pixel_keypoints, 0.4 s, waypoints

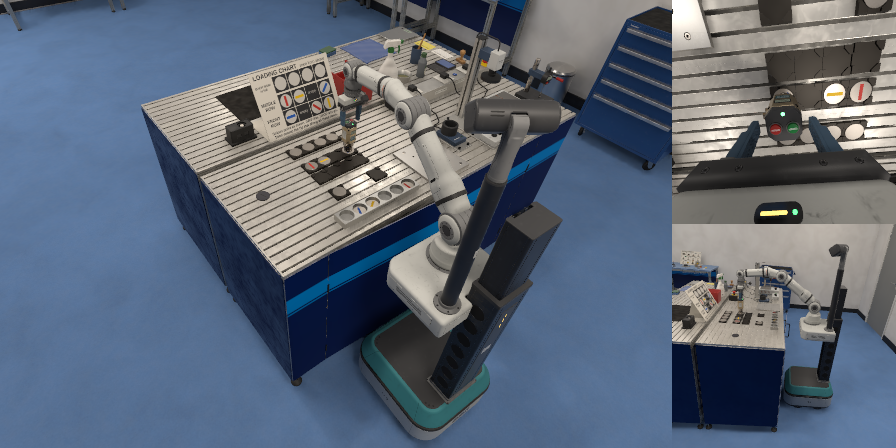R 61 -440 1815, -4 69 72, -80 41 -44, 70. Base. Camera 2071, 3 -69 -72

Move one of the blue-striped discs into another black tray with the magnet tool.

R510305489517338489500349489
